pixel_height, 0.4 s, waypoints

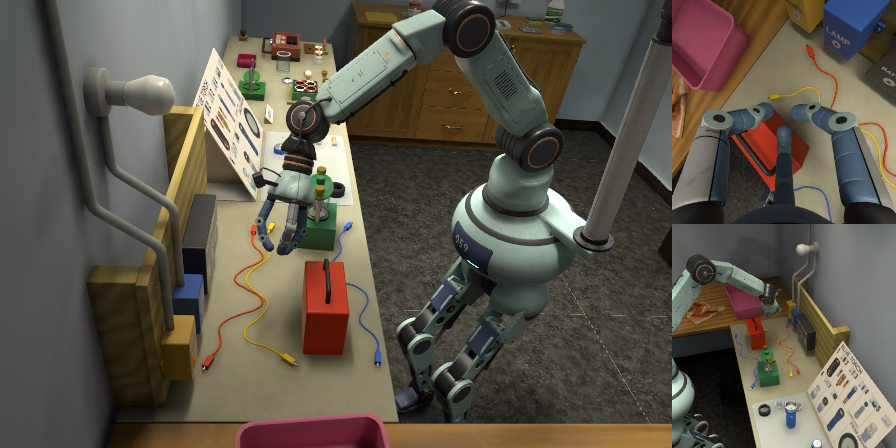R -46 667 830, -15 80 -59, -26 54 80, 22, tips 0 -22 146, 15 9 146, -15 9 146. Base. Camera 874, 6 59 81, 100 -10 0

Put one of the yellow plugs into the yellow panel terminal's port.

R267294102495473472504t500501501i503502501m497502501 B500500500
